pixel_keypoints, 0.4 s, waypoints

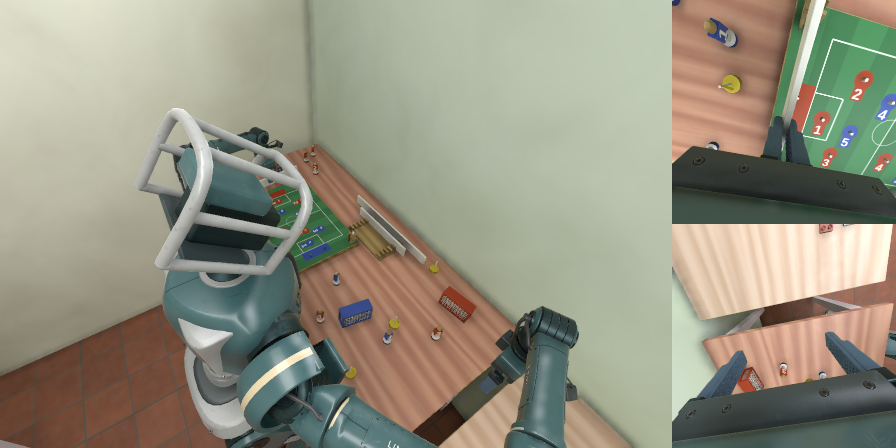R 370 327 688, -1 69 72, -83 39 -39, 110. L -288 -194 1338, 4 67 75, 54 61 -57, 7. Base. Camera 925, 1 -70 -72

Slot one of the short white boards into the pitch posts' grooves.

R689685500 L427399504433435506432433500 B500500500
